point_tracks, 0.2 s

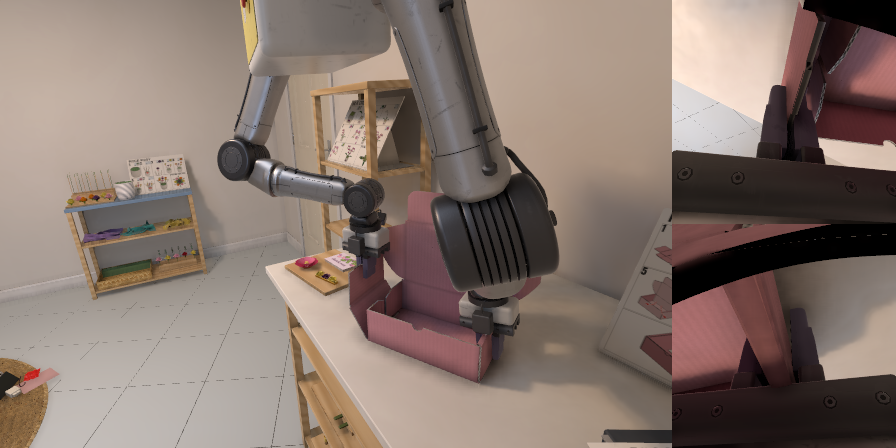R 299 238 698, 16 96 24, 78 3 -63, 14. L 71 106 834, 6 94 32, 79 15 -59, 2. Base. Camera 1293, -7 -95 -31
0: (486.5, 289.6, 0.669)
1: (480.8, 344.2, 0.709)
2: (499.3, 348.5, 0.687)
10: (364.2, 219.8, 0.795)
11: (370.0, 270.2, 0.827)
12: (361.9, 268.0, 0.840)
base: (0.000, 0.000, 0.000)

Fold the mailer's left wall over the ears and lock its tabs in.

0: (485.1, 291.3, 0.670)
1: (481.9, 346.4, 0.707)
2: (498.0, 350.0, 0.689)
10: (380.1, 216.5, 0.767)
11: (388.9, 269.6, 0.794)
12: (374.8, 266.1, 0.815)
